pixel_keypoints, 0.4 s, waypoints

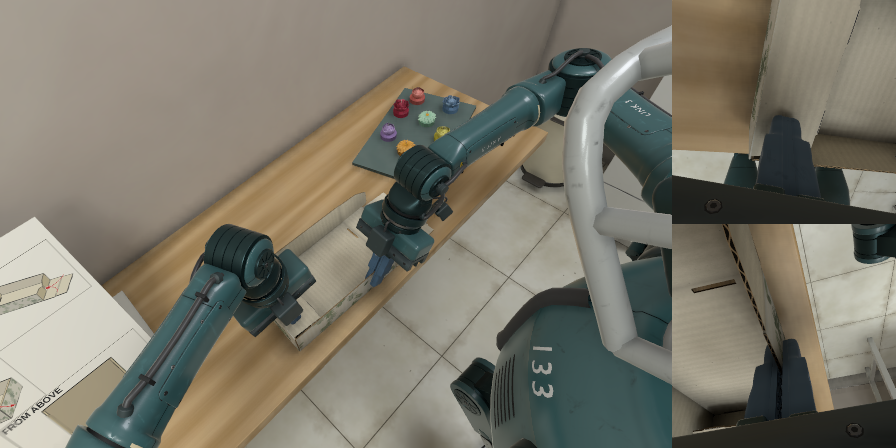R 65 88 702, -26 76 59, 66 59 -46, 1. L -69 139 644, 19 50 85, 73 -65 22, 0. Base. Camera 1477, -9 -59 -80

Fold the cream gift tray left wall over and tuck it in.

R562497505534574503541583507 L441587533461634522451647519
